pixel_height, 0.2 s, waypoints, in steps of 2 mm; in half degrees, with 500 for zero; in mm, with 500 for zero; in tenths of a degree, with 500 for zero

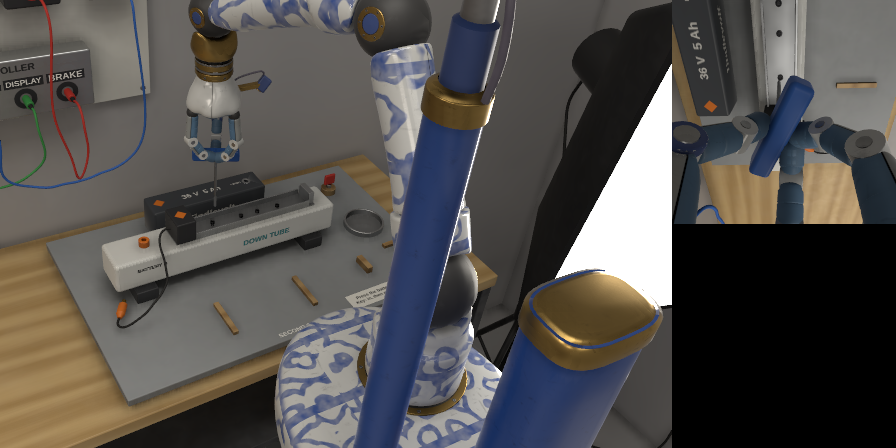R -125 715 1092, 2 100 0, 4 0 -100, 9, tips 0 -18 145, 6 8 142, -3 8 141. Base. Camera 1797, 7 61 79, 99 -11 0

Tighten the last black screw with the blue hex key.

R214153541500445500527t500536474i468478463m529476466 B500500500
